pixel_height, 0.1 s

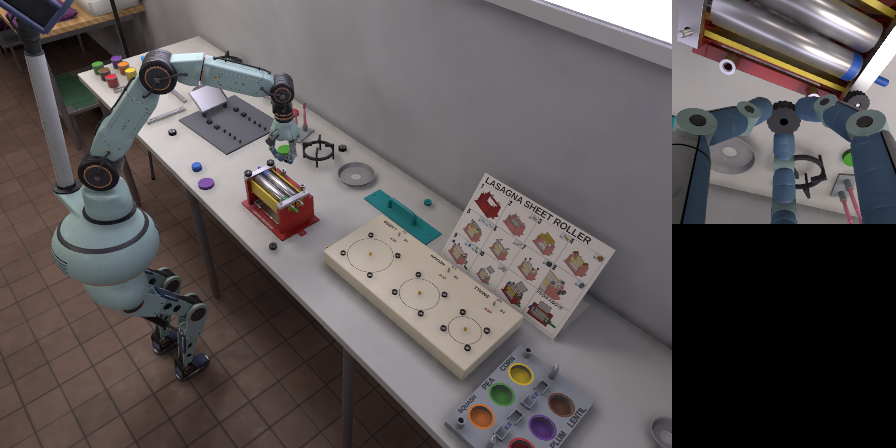R -162 1044 1415, 0 100 0, -54 0 84, 22, tips 0 -19 146, 16 9 147, -16 10 146. Base. Camera 1250, 0 69 72, 100 0 0

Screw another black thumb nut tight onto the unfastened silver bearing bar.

R294164207499466500485t500507497i492495496m508495496 B500500500
